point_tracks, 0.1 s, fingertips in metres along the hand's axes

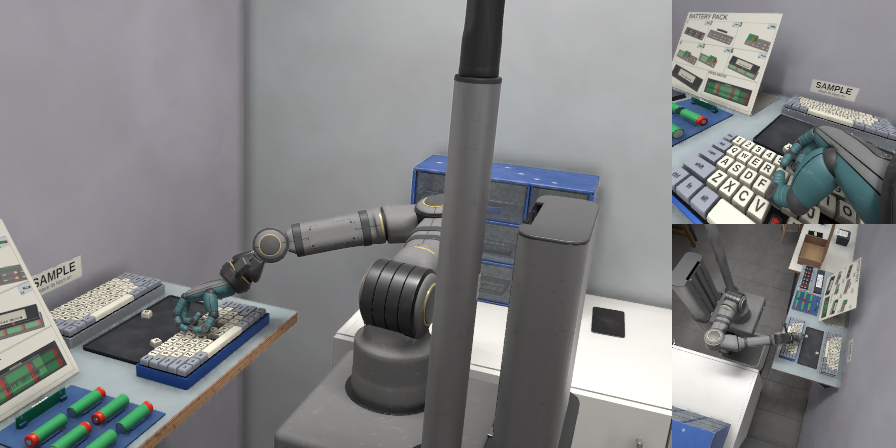R -262 197 1304, -21 93 -30, -95 -12 30, 2, tips 15 28 91, 15 49 92, 5 36 62. Base. Camera 635, 4 -95 -31
0: (205.9, 269.7, 1.340)
1: (193.7, 334.5, 1.301)
2: (182.9, 332.5, 1.308)
3 thumb: (0.015, 0.028, 0.091)
4 index: (0.015, 0.049, 0.092)
5 middle: (0.005, 0.036, 0.062)
base: (0.000, 0.000, 0.000)

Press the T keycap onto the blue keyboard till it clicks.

0: (202.2, 267.9, 1.330)
1: (193.0, 334.2, 1.301)
2: (182.9, 332.5, 1.307)
3 thumb: (0.015, 0.029, 0.091)
4 index: (0.016, 0.044, 0.092)
